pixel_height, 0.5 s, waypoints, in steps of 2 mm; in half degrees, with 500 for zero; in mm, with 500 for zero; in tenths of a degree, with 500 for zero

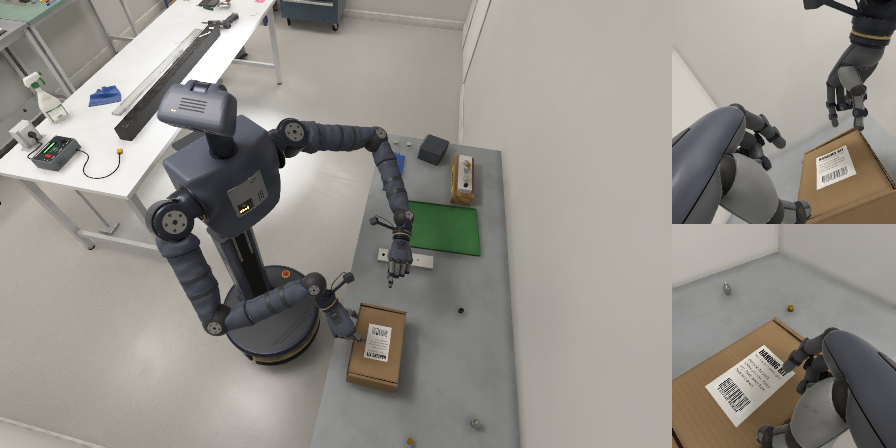R 81 1116 408, 52 85 14, 26 0 -97, 41, tips 15 9 124, 15 85 125, 7 44 74, -10 41 66, -21 39 59. L 186 1073 556, -16 74 -65, 10 67 74, 40, tips 15 -9 125, 15 -84 125, 7 -44 74, -10 -40 66, -21 -39 60. Base. Camera 2126, 0 81 59, 100 -1 0

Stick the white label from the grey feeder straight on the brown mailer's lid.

R339324522500500500499t500500500i500500500m500500499l500500499 L390274533500500500499t500500500i500500500m500500499r500500500l500500500 B500500500
